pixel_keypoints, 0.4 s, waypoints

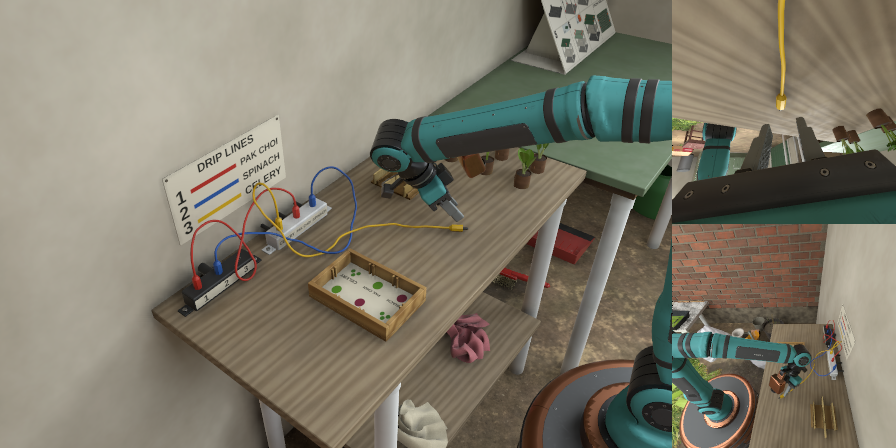R 257 -32 1299, 63 55 55, -14 -62 77, 34. Camera 863, -4 -78 -63

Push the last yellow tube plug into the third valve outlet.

R575468539620512523614490523
